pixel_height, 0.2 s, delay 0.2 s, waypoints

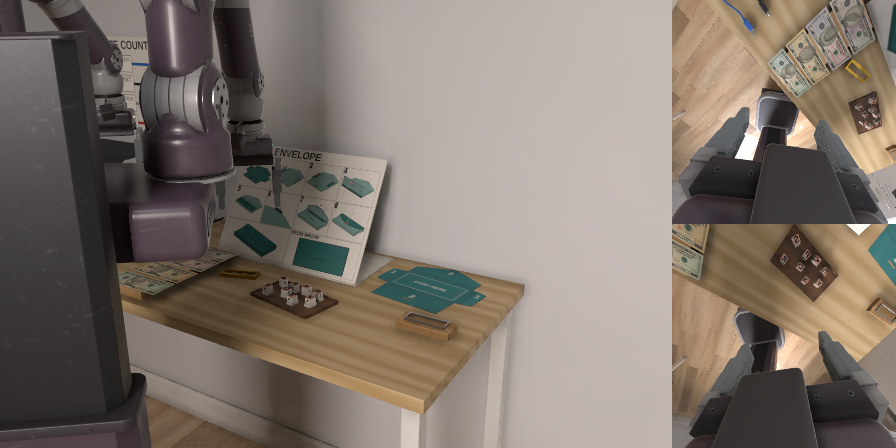R -169 355 1190, 0 100 0, 99 0 12, 94. L -465 324 1326, 0 100 0, 99 0 12, 94. Base. Camera 614, 0 32 95, 100 1 0

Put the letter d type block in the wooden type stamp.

R250200258500500500500 L116168290500500500500 B502509522
